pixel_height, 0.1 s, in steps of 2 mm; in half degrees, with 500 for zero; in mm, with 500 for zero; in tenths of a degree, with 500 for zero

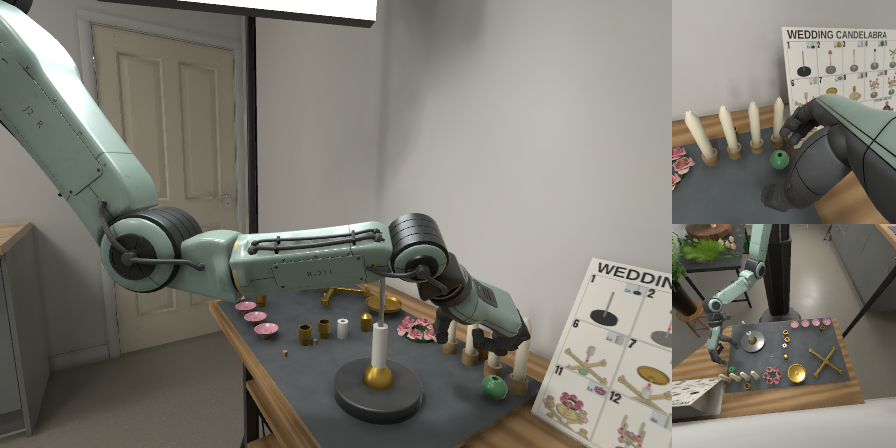R 239 291 557, 5 86 51, 100 -1 -7, 76, tips 19 11 149, 30 107 150, 8 105 150, -13 48 79. Base. Camera 1277, 0 18 98, 100 -3 0

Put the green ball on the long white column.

R474341489502511500488t500504500i500492500m500493500r500500500 B500500500
